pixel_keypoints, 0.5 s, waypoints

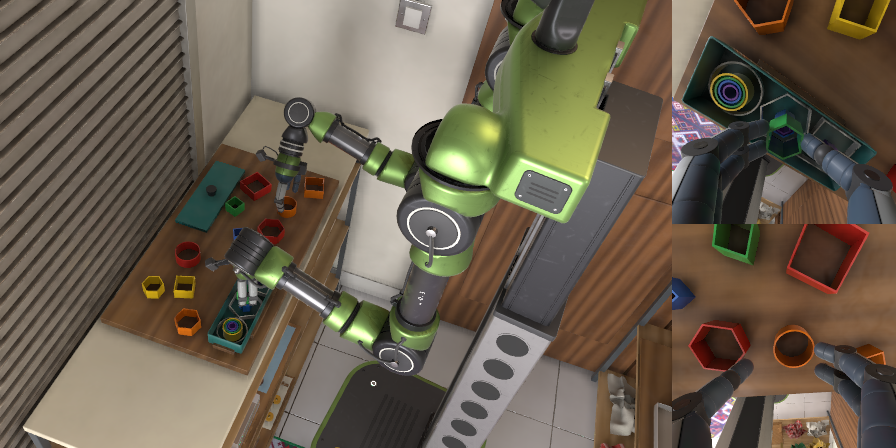R -128 -71 1687, -11 64 76, 29 -71 64, 60, tips 0 -39 146, 12 38 147, -12 38 147. L -204 150 1481, -10 67 74, -19 -74 64, 30, tips 0 25 145, 12 -23 146, -12 -23 147. Base. Camera 2162, 11 -65 -75

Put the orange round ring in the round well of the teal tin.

R453406506445473505456438507t500499500i500501500m500500500 L410547500408588497411607503t500492498i500506499m500506498 B500500500
